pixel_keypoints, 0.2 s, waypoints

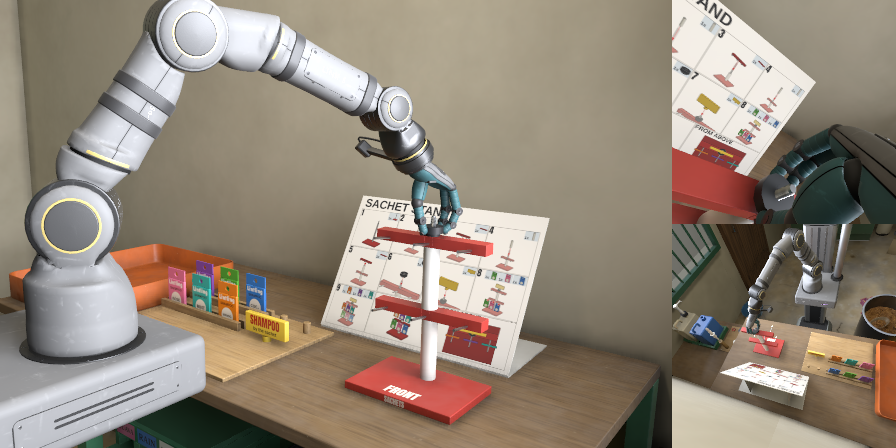R 157 5 1064, -2 98 19, 88 -7 46, 25, tips 10 20 104, 19 57 105, 3 57 105. Base. Camera 481, 1 -98 -19

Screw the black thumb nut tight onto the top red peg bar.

R599393500587503505603502495t510525491i498484495m500493498 B500500500
